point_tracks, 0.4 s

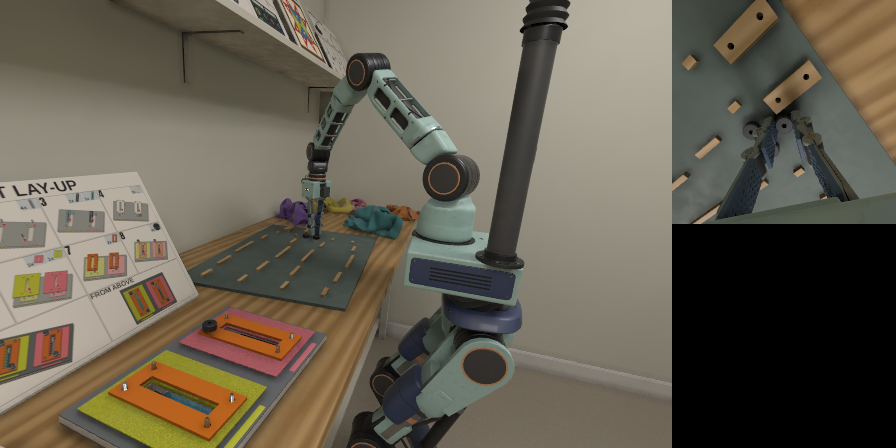R -79 20 1241, -6 97 25, 62 -16 77, 23. Base. Camera 359, 6 -97 -24
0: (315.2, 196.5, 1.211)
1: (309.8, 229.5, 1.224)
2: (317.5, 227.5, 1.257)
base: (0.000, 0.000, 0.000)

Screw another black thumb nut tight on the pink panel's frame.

0: (315.8, 188.2, 1.203)
1: (311.4, 221.5, 1.216)
2: (317.0, 219.7, 1.248)
